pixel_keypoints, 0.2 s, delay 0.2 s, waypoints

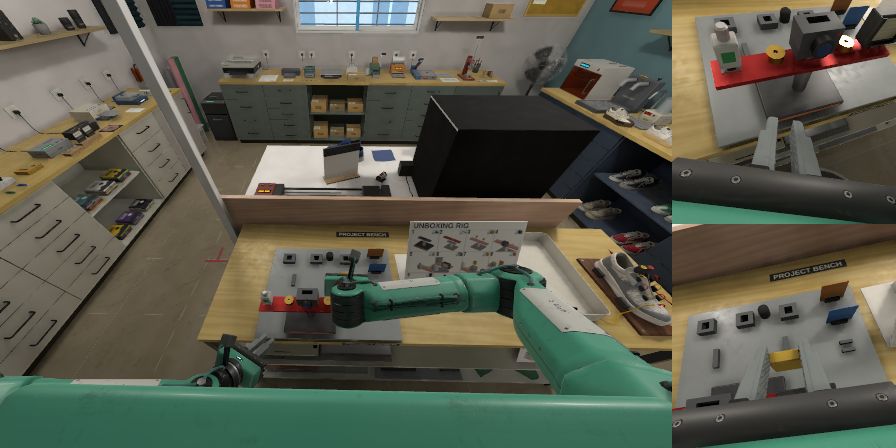R 29 149 679, 2 -10 99, 100 3 -2, 31. L -194 328 625, 35 -7 94, 89 34 -30, 14. Base. Head 1 47. Camera 849, 0 -68 -73

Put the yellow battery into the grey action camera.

R473615441476587451483587452 L397717500435678500425669500 B500500500 E500500
